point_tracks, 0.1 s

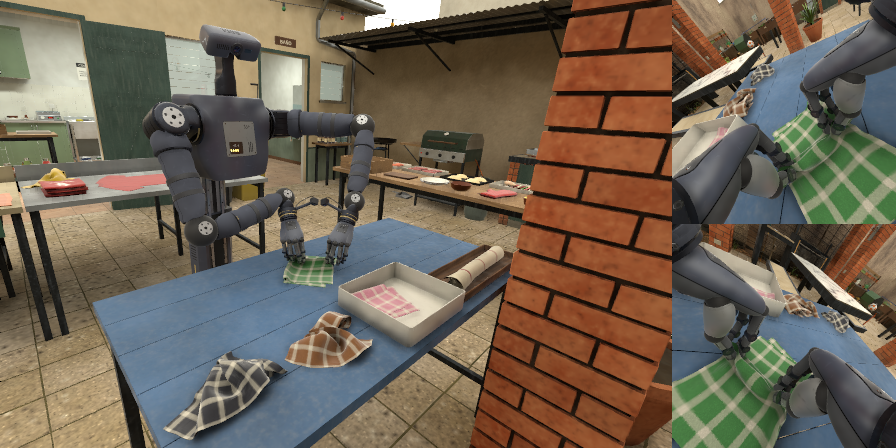R -120 118 1158, 13 94 30, 22 27 -94, 0, tips 17 40 125, 22 53 126, 7 53 125, -12 46 119, -28 49 109. L -19 124 1155, -21 93 31, 28 -25 93, 0, tips 18 -37 124, 22 -52 126, 7 -47 124, -13 -46 121, -27 -49 109. Base. Camera 529, 4 -95 -32
0: (294.2, 224.5, 1.122)
1: (299.6, 256.5, 1.168)
2: (300.3, 258.7, 1.149)
3: (0.017, 0.040, 0.125)
4: (0.022, 0.053, 0.126)
5: (0.007, 0.053, 0.125)
6: (-0.012, 0.046, 0.119)
7: (-0.028, 0.049, 0.109)
10: (336.7, 226.9, 1.118)
11: (330.2, 258.4, 1.165)
12: (328.5, 260.4, 1.146)
13: (0.018, -0.037, 0.124)
14: (0.022, -0.052, 0.126)
15: (0.007, -0.047, 0.124)
16: (-0.013, -0.046, 0.121)
17: (-0.027, -0.049, 0.109)
base: (0.000, 0.000, 0.000)

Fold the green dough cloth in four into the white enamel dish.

0: (294.4, 221.0, 1.117)
1: (299.8, 253.2, 1.163)
2: (300.5, 255.3, 1.144)
3: (0.021, 0.080, 0.101)
4: (0.019, 0.028, 0.114)
5: (0.005, 0.041, 0.119)
6: (-0.012, 0.047, 0.119)
7: (-0.028, 0.050, 0.109)
10: (337.0, 223.2, 1.114)
11: (330.4, 254.9, 1.160)
12: (328.7, 256.9, 1.142)
13: (0.020, -0.076, 0.103)
14: (0.018, -0.026, 0.113)
15: (0.005, -0.039, 0.120)
